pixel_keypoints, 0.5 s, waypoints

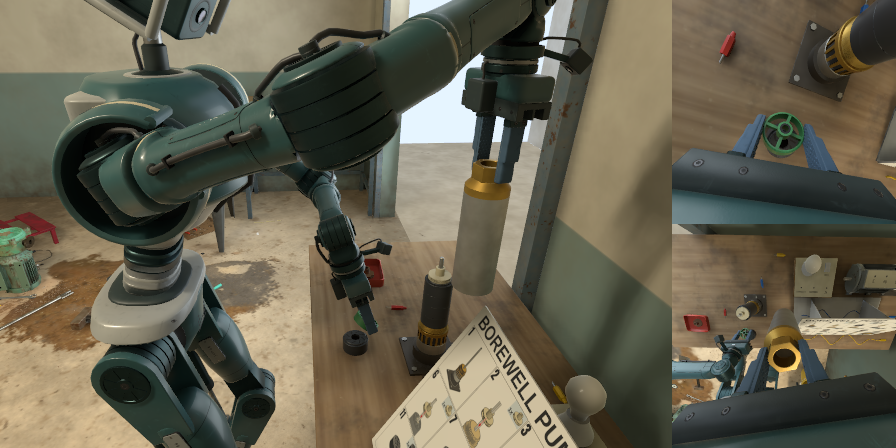R 206 -75 576, -1 90 43, 31 41 -85, 40. L 67 200 908, 32 88 35, 17 31 -93, 51. Base. Camera 633, 1 -90 -44

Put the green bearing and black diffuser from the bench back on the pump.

R670269498648408469658414528 L510566515527654502531632492 B500500500
